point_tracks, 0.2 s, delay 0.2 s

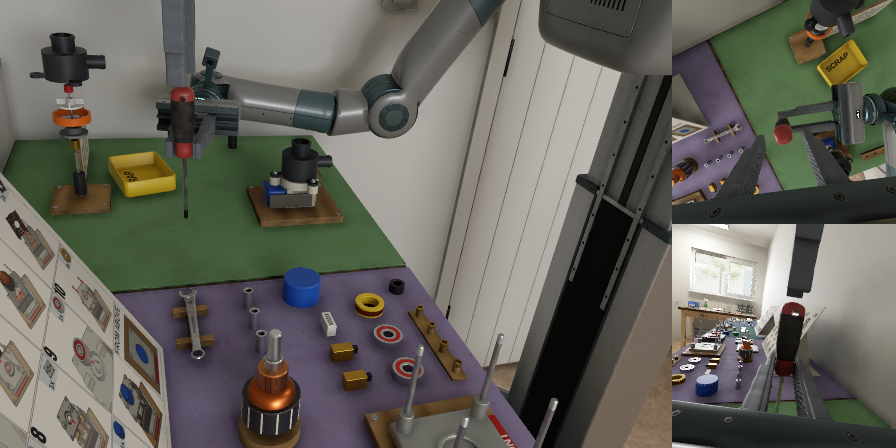R -217 -109 843, 5 49 -87, -99 -6 -9, 26. L -207 -206 789, -9 87 48, -4 -49 87, 56. Base. Camera 484, 10 -87 -48
0: (196.3, 118.7, 0.947)
1: (199.6, 147.9, 0.845)
2: (166.7, 145.5, 0.841)
10: (177.1, -27.2, 0.731)
11: (185.5, 62.2, 0.822)
12: (174.7, 76.8, 0.756)
base: (0.000, 0.000, 0.000)

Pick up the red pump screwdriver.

0: (195.8, 119.2, 0.945)
1: (189.8, 147.9, 0.841)
2: (175.2, 146.8, 0.840)
10: (176.8, -27.2, 0.730)
11: (185.2, 62.4, 0.820)
12: (174.4, 77.0, 0.754)
